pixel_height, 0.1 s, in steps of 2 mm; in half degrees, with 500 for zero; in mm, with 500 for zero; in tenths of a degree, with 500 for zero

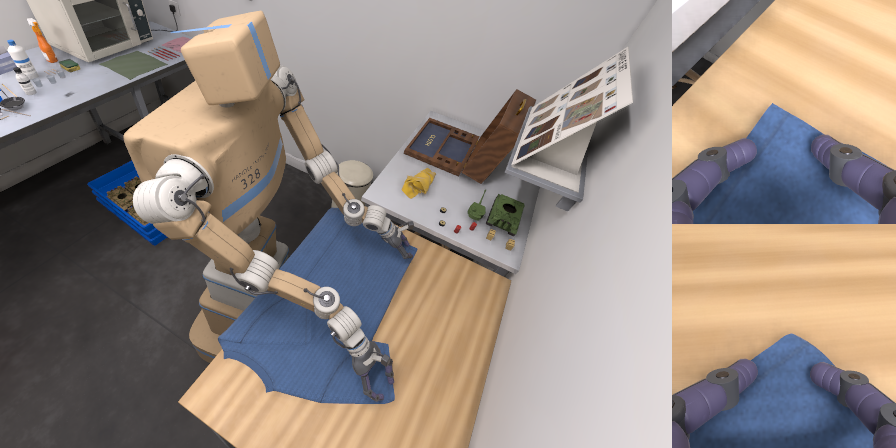R 235 980 272, 56 70 -44, -62 0 -78, 35, tips 0 -26 146, 0 25 146. L 369 980 756, 68 73 5, 8 0 -100, 36, tips 0 27 146, 0 -26 146. Base. Camera 1795, 8 75 66, 99 -10 0

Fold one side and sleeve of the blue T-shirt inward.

R384387406500500500501t500500500i500500500 L407249406500500501501t500500499i500500500 B500500500
